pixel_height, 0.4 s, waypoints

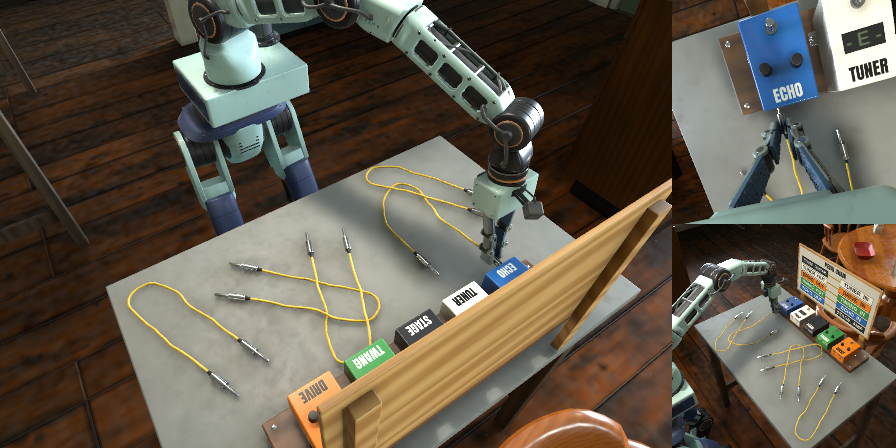R 292 710 553, 7 99 -12, -85 -1 -53, 12. Base. Camera 769, -2 75 66, 100 2 0

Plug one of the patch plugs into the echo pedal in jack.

R499257060498500498488 B500500500
